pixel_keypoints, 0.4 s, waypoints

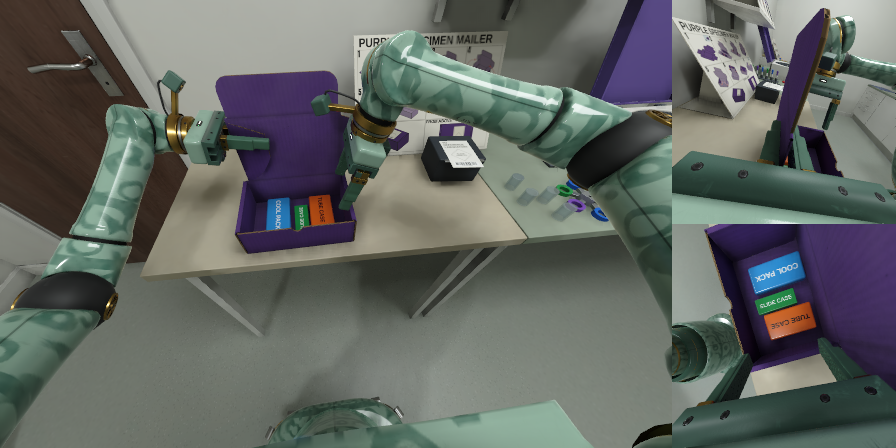R 15 -78 454, -31 60 74, -7 -79 61, 91. L -142 -163 438, 98 0 21, 13 78 -61, 11. Base. Head -7 52. Camera 421, 0 -61 -79

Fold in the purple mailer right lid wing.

R574350548530445530529392523 L359366500426380504428369496 B500500500
